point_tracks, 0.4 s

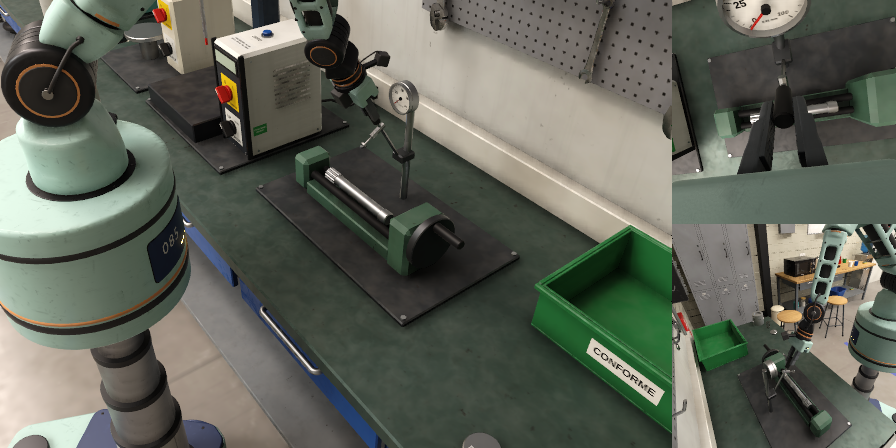R 79 -223 1325, 41 48 78, 59 51 -62, 17. Camera 919, 0 -78 -63
0: (350.2, 79.6, 1.232)
1: (366.8, 113.5, 1.337)
2: (377.9, 120.7, 1.314)

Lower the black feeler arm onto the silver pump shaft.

0: (320.9, 127.2, 1.251)
1: (342.9, 154.4, 1.355)
2: (352.3, 161.4, 1.334)
